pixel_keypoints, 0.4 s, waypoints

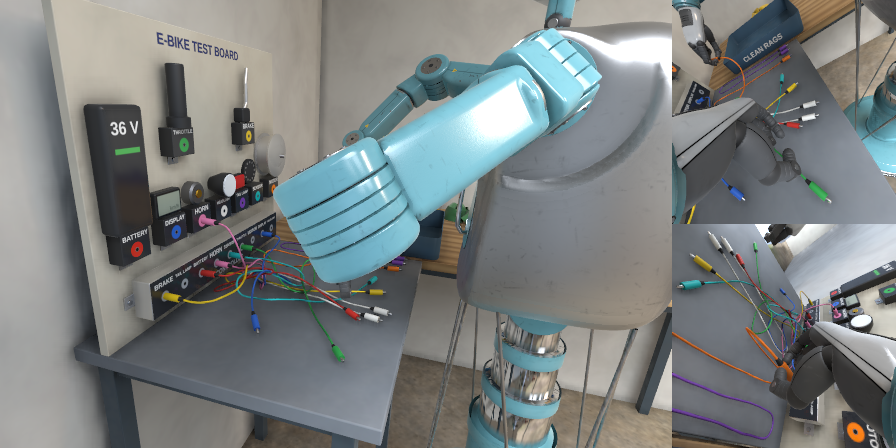R -35 -16 1062, -29 86 42, -48 25 -84, 1, tips 19 35 106, 19 58 106, 7 45 63. L 20 133 714, 9 99 12, -4 13 -99, 11, tips 18 -28 107, 17 -66 108, 6 -43 74. Base. Camera 429, 4 -95 -30

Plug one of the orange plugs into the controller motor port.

R499431500487490497485491503t501509496i502490493m500500500 L504510500510610496510601504t500500500i500500499m500500499 B526504567
